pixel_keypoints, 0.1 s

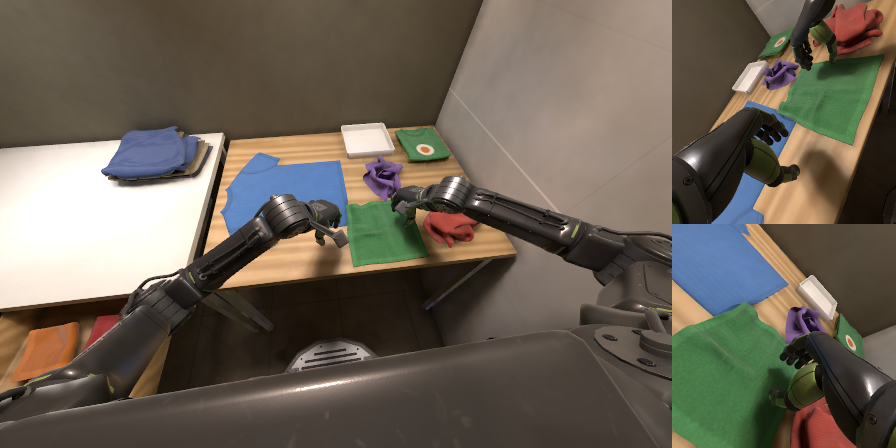R 198 -26 686, 0 58 82, -31 -78 55, 48, tips 15 16 124, 21 79 125, 4 79 125, -13 79 122, -27 81 109. L -21 24 608, 2 55 83, -48 74 -48, 47, tips 15 -16 125, 21 -78 125, 4 -78 125, -13 -78 121, -28 -80 110. Base. Head -8 55. Camera 1376, 0 -57 -82

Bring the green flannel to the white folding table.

R579444503573496506563474499t500499500i500501500m500501500r500500500l500500500 L499464533495521523505490532t500500500i500500500m500501500r500500500l500500500
